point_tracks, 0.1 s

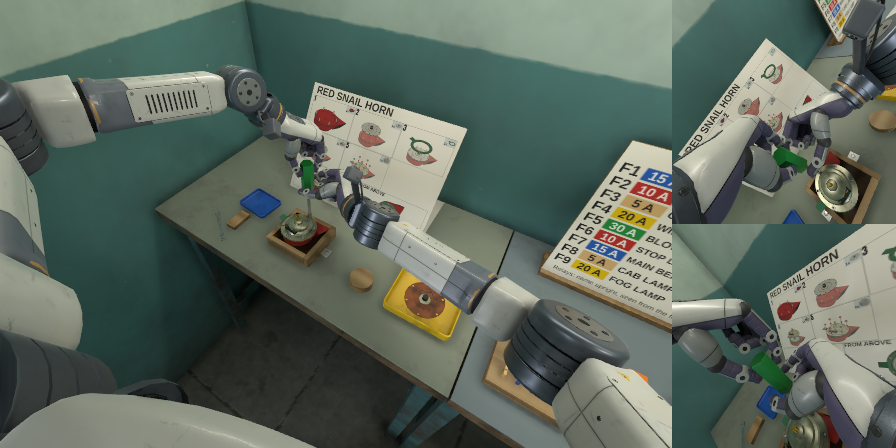R -62 -92 730, -88 -6 47, 38 -69 62, 23, tips 15 20 124, 15 73 125, 6 43 74, -10 40 66, -21 39 59. L -63 -121 699, 0 67 74, -89 33 -30, 11, tips 15 -28 124, 15 -64 125, 6 -45 63, -10 -42 56, -22 -41 51. Base. Head 24 48. Camera 645, 0 -67 -74
0: (355.3, 183.3, 0.673)
1: (304.0, 188.9, 0.716)
2: (312.0, 177.7, 0.743)
3: (0.015, 0.020, 0.124)
4: (0.015, 0.073, 0.125)
5: (0.006, 0.043, 0.074)
6: (-0.010, 0.040, 0.066)
7: (-0.021, 0.039, 0.059)
10: (302.5, 118.5, 0.610)
11: (299.8, 170.1, 0.694)
12: (312.8, 166.2, 0.704)
13: (0.015, -0.028, 0.124)
14: (0.015, -0.064, 0.125)
15: (0.006, -0.045, 0.063)
16: (-0.010, -0.042, 0.056)
17: (-0.022, -0.041, 0.051)
base: (0.000, 0.000, 0.000)
head: (0.420, 0.838)

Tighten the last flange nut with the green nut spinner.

0: (355.3, 183.3, 0.673)
1: (304.0, 188.9, 0.716)
2: (311.9, 177.7, 0.743)
3: (0.015, 0.021, 0.124)
5: (0.006, 0.043, 0.075)
7: (-0.021, 0.039, 0.060)
10: (302.5, 118.6, 0.610)
11: (302.0, 168.3, 0.698)
12: (311.0, 167.9, 0.700)
13: (0.016, -0.041, 0.121)
14: (0.017, -0.052, 0.122)
17: (-0.021, -0.041, 0.051)
head: (0.418, 0.837)
